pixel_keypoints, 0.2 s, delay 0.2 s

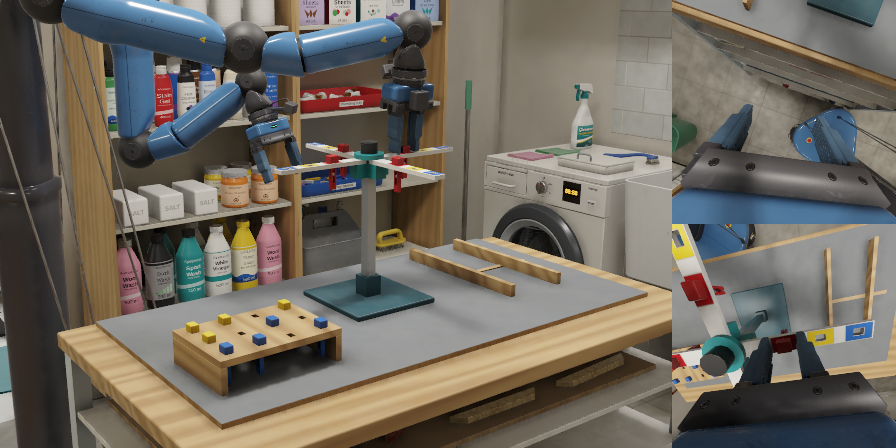R 134 -155 1755, -5 95 32, 82 -15 55, 36. L -123 -119 2077, 33 94 3, -71 27 -65, 84. Base. Camera 612, 0 -97 -26

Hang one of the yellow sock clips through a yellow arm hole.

R571289499554381498578377500 L430350500 B500500500
